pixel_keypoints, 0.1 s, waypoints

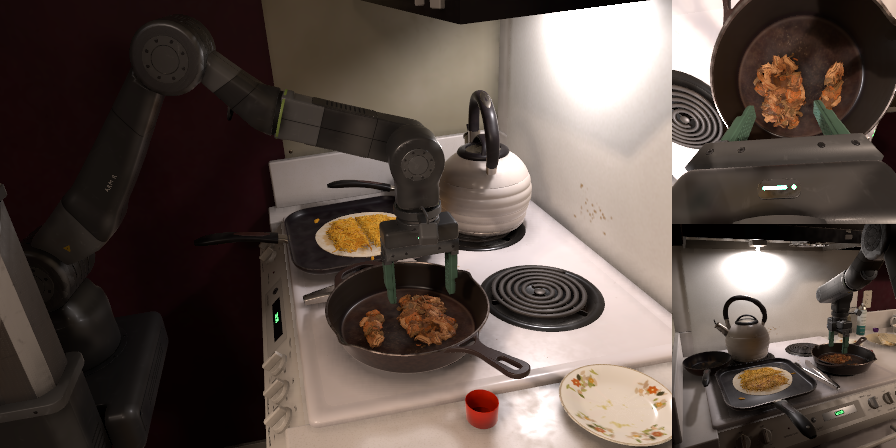R 136 104 862, 11 89 44, -99 15 -7, 84. Camera 557, -10 -90 -43

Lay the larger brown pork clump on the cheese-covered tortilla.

R581521516615609516554627515
